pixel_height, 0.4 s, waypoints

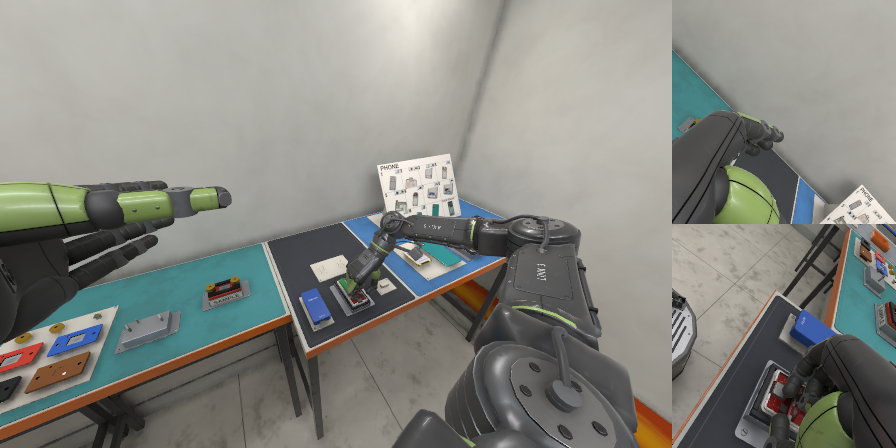R 75 510 439, 0 100 -8, -89 -4 -46, 8, tips 18 31 107, 17 63 110, 6 43 74, -10 40 66, -22 39 60. L -133 79 173, 58 14 80, 81 -22 -55, 96, tips 15 12 123, 21 -106 124, 4 -106 125, -13 -107 122, -28 -104 102. Camera 538, 0 52 85, 100 0 0

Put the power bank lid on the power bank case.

R362285067501500499499t500500500i500499499m500500500r500500500l500500500 L177195460500500500500
